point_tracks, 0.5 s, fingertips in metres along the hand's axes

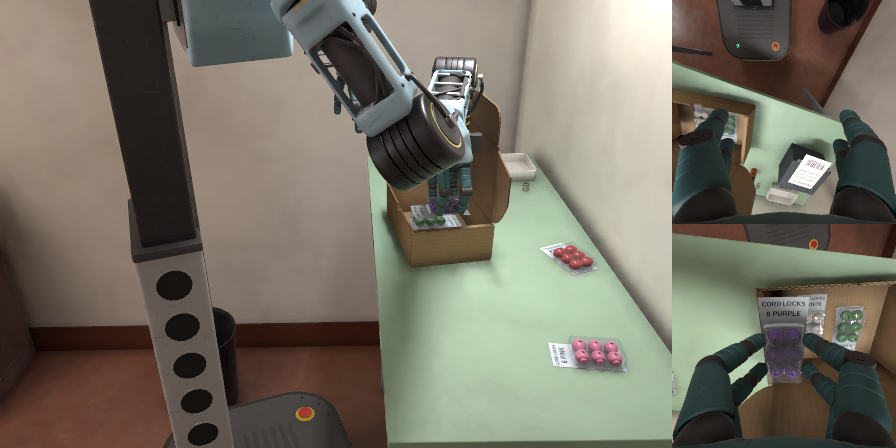R 198 -42 1082, 3 88 47, -9 -47 88, 36, tips 19 -26 131, 19 27 131, -19 27 131, -19 -26 131. L 42 -225 1262, 4 88 47, -32 -44 84, 112, tips 19 66 131, 19 -66 131, -19 -66 131, -19 66 131. Base. Camera 600, -4 -88 -48
0: (449.9, 135.9, 1.025)
1: (449.9, 206.7, 1.057)
2: (442.1, 193.1, 1.106)
3 thumb: (0.019, -0.026, 0.131)
4 index: (0.019, 0.027, 0.131)
5 middle: (-0.019, 0.027, 0.131)
6 ring: (-0.019, -0.026, 0.131)
10: (353.9, 57.0, 1.206)
11: (344.5, 106.5, 1.318)
12: (366.7, 124.6, 1.207)
13 thumb: (0.019, 0.066, 0.131)
14 index: (0.019, -0.066, 0.131)
15 middle: (-0.019, -0.066, 0.131)
16 ring: (-0.019, 0.066, 0.131)
base: (0.000, 0.000, 0.000)

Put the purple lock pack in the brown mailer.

0: (437.4, 145.8, 1.121)
1: (438.2, 209.6, 1.156)
2: (431.2, 198.0, 1.201)
3 thumb: (0.019, -0.023, 0.131)
4 index: (0.019, 0.024, 0.131)
5 middle: (-0.019, 0.024, 0.131)
6 ring: (-0.019, -0.023, 0.131)
10: (353.7, 57.0, 1.206)
11: (344.3, 106.5, 1.318)
12: (366.5, 124.6, 1.207)
